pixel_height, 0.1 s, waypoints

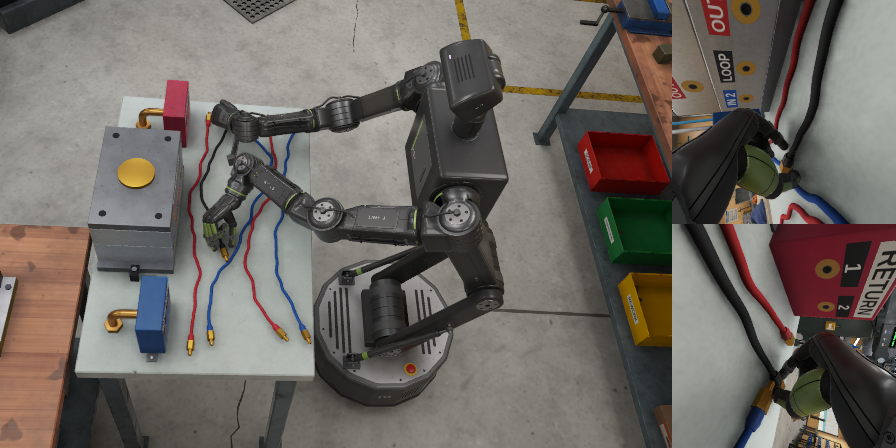R -86 1604 1404, 26 70 66, -94 1 35, 4, tips 15 33 124, 16 60 124, 7 45 62, -10 43 56, -22 41 51. L -74 1607 965, 24 71 -67, 94 0 34, 18, tips 15 -24 125, 15 -70 126, 7 -44 74, -10 -41 66, -21 -39 59. Base. Camera 1620, 12 83 55, 99 -14 0

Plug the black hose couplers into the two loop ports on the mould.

R230119015501499501501t500499500i500501500m500499501r500500500l500500500 L222245013500500500501t500500500i500501499r501500500l500500500 B500501500
